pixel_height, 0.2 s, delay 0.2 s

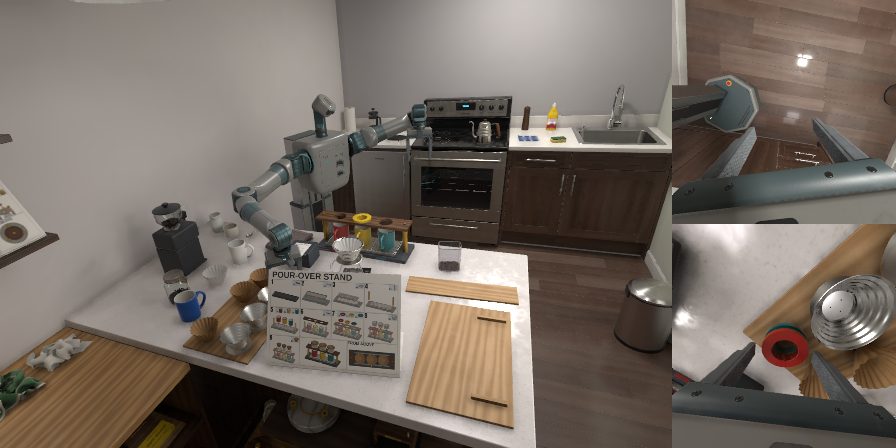R -287 866 1283, -11 94 32, -95 0 -32, 104. L 404 675 2091, 0 100 0, 100 0 -8, 104. Base. Camera 923, -4 45 89, 100 10 0

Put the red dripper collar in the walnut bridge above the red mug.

R285278056500500500441 L418157248500500500500 B500500500
